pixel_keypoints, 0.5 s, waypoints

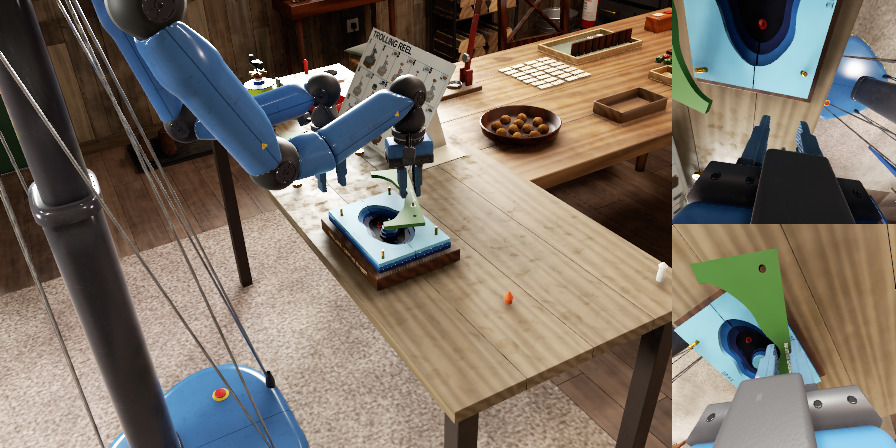R 162 -74 1413, 8 83 54, 99 -13 4, 20. L -9 -95 1487, 8 84 54, -89 30 -33, 39. Base. Camera 830, -8 -84 -54

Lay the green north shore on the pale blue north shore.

R572375500569450499578447500 L490366500 B500500500
